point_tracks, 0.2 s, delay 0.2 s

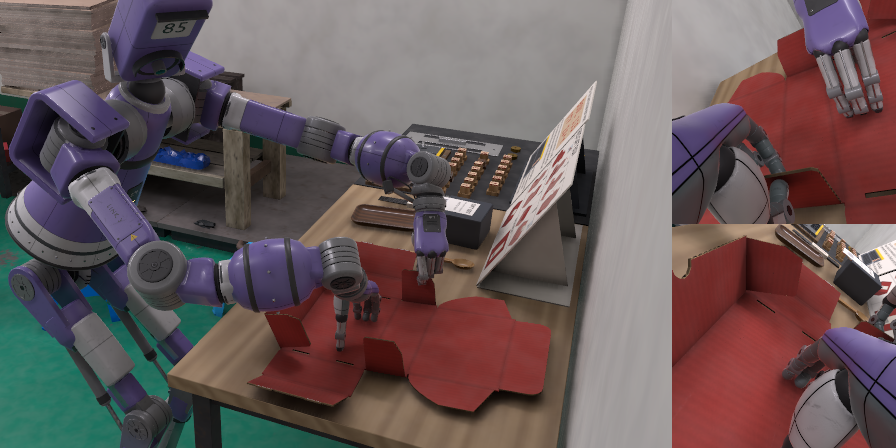R 29 195 1329, -2 90 44, 38 -40 83, 91, tips 15 -8 124, 21 98 126, 4 97 124, -12 99 122. L 169 113 1416, -3 90 43, -4 -43 90, 0, tips 16 -43 105, 19 -59 108, 6 -45 63, -10 -42 56. Base. Camera 764, 4 -90 -43
0: (352.1, 271.5, 1.276)
1: (339.2, 343.1, 1.283)
2: (360.7, 312.1, 1.375)
3: (0.015, -0.008, 0.124)
4: (0.021, 0.098, 0.126)
5: (0.004, 0.097, 0.124)
6: (-0.012, 0.099, 0.122)
10: (425.0, 225.4, 1.364)
11: (419.1, 277.1, 1.425)
12: (420.5, 282.2, 1.407)
13: (0.016, -0.043, 0.105)
14: (0.019, -0.059, 0.108)
15: (0.006, -0.045, 0.063)
16: (-0.010, -0.042, 0.056)
base: (0.000, 0.000, 0.000)

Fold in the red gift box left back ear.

0: (351.7, 277.4, 1.281)
1: (339.3, 346.5, 1.293)
2: (358.1, 319.9, 1.374)
3: (0.015, -0.004, 0.125)
5: (0.004, 0.098, 0.125)
10: (400.3, 220.0, 1.369)
11: (399.2, 271.4, 1.431)
12: (400.4, 276.5, 1.413)
13: (0.021, -0.059, 0.094)
14: (0.022, -0.042, 0.098)
15: (0.006, -0.044, 0.063)
16: (-0.010, -0.043, 0.056)
